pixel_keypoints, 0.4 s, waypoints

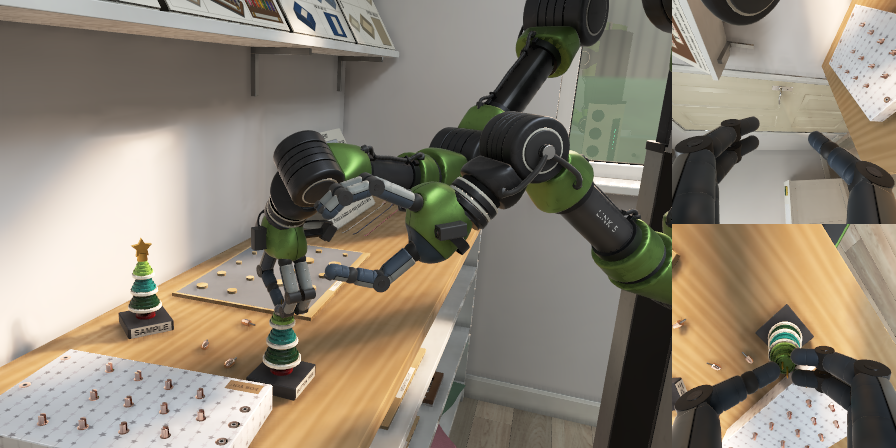R -80 127 832, -3 96 27, 55 24 -80, 10, tips 0 -12 128, 12 15 132, -12 14 131. L 0 17 595, -96 16 -22, 9 95 30, 53, tips 0 35 145, 12 -35 146, -12 -35 146. Base. Camera 1265, 4 -96 -26

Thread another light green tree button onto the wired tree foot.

R446512500440621503451634498t500498500i500502500m500502500 L602493500502571502494470500t500500500i500500500m500500500 B499500501
